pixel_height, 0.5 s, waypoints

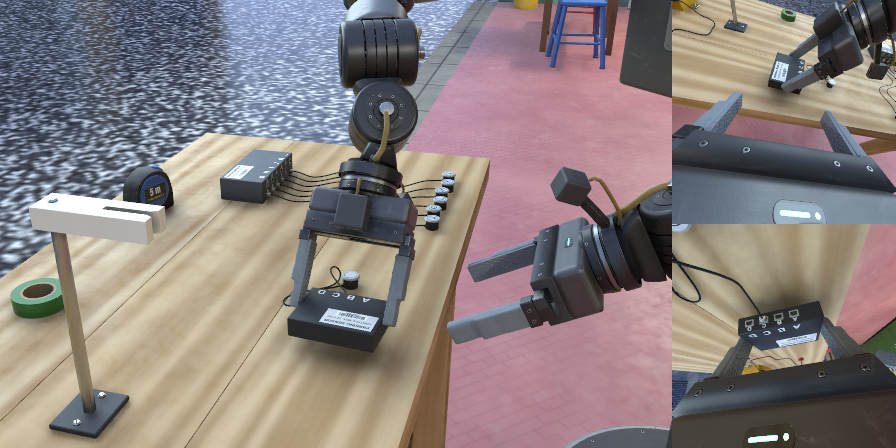R 6 422 698, -21 81 -55, 93 0 -36, 94. L 132 382 645, -83 48 27, 31 0 95, 110. Camera 467, 0 42 91, 100 1 0

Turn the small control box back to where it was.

R263271047499569500490 L472297085500500500500
